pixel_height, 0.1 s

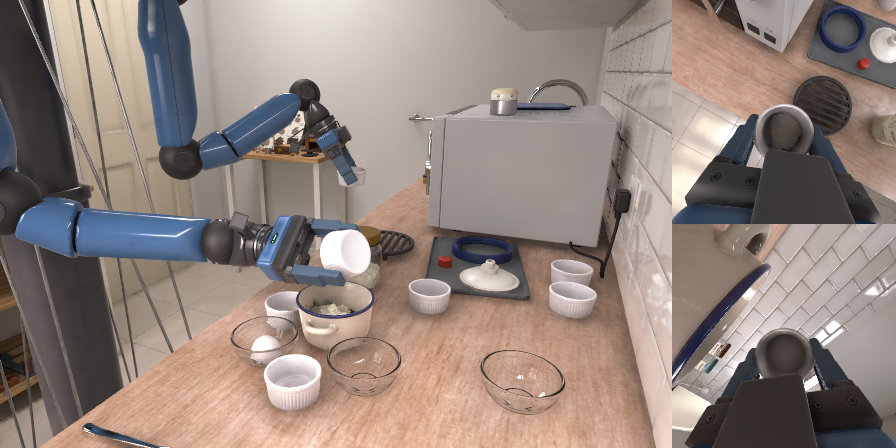R 7 248 620, 89 -6 -44, 32 -59 74, 70. L 36 239 1121, 50 86 -5, -12 1 -99, 71. Base. Camera 391, -1 31 95, 100 2 0

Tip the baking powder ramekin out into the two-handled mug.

R346258137515500517490 L351174153500500500490 B500500500
